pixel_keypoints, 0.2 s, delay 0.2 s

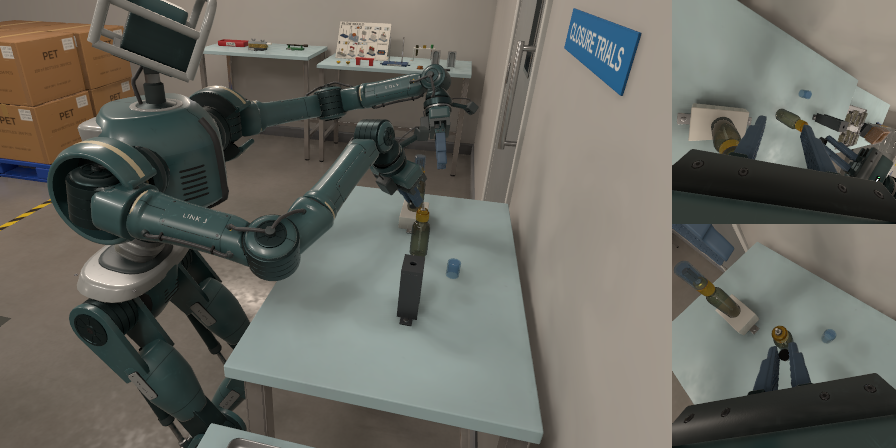R 169 -56 1046, 46 52 71, 62 38 -68, 15. L 258 -152 1168, 5 99 -10, -18 -9 -98, 49. Base. Camera 1456, 2 -88 -47

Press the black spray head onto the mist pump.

R556407510571453508580461513 L601335500 B500500500
